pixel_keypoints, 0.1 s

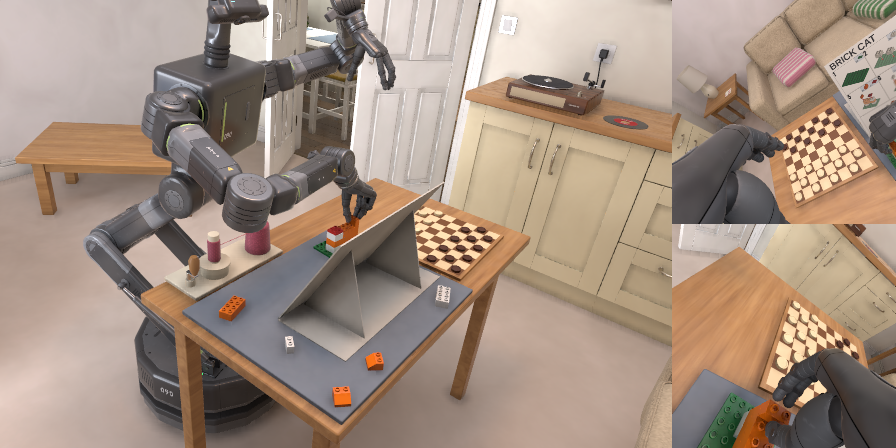R 49 -23 1453, -8 87 49, 70 -30 65, 21, tips 15 29 125, 23 65 126, 7 65 125, -10 43 57, -22 41 52. L 91 -403 1471, -8 87 48, -84 -32 43, 96, tips 15 12 123, 21 -106 124, 4 -106 125, -13 -107 122, -28 -104 102. Base. Camera 785, 8 -87 -49

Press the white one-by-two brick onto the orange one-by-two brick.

R522418491510480490523473493t500494500i501505500m500505501r500499505l501498505 L536220500
